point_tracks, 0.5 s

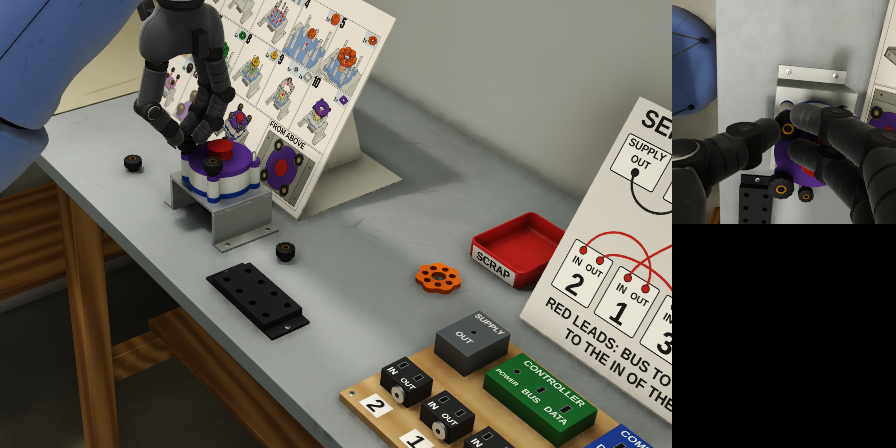R -198 -124 1403, -6 82 56, 77 -33 55, 6, tips 0 -14 176, 15 14 177, -15 15 177. Camera 832, 5 -82 -56
0: (180.7, 43.3, 1.335)
1: (174.6, 130.7, 1.396)
2: (191.5, 125.1, 1.410)
3: (0.000, -0.014, 0.176)
4: (0.015, 0.014, 0.177)
5: (-0.015, 0.015, 0.177)

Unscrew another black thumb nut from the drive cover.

0: (180.4, 42.2, 1.337)
1: (171.1, 125.5, 1.406)
2: (195.1, 127.9, 1.404)
3: (0.000, -0.017, 0.176)
4: (0.015, 0.017, 0.177)
5: (-0.015, 0.017, 0.177)
